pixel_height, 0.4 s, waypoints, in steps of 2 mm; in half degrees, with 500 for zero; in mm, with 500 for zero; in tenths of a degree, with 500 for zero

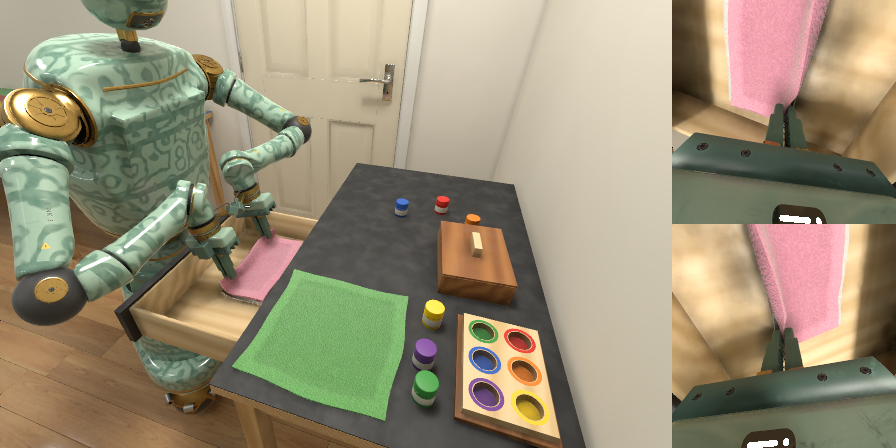R -260 561 603, 26 96 -9, 92 -28 -29, 4. L -199 563 773, 28 96 -8, -91 29 29, 4. Base. Camera 1298, 1 56 83, 100 -1 0

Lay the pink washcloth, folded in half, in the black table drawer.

R226274364499500498496 L263235364499500498496 B500500500
